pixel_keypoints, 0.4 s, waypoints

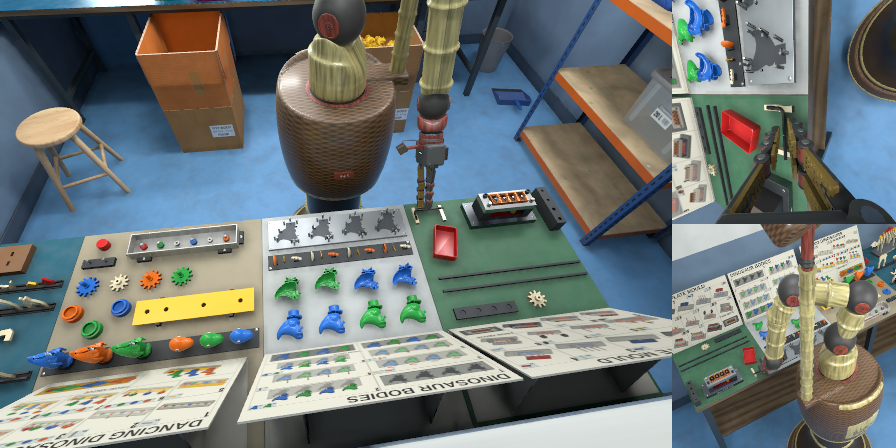R 266 -63 979, 5 90 43, -13 -42 90, 13. Base. Camera 800, 2 -56 -83

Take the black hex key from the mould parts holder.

R591412505591474504587468504 B500501500
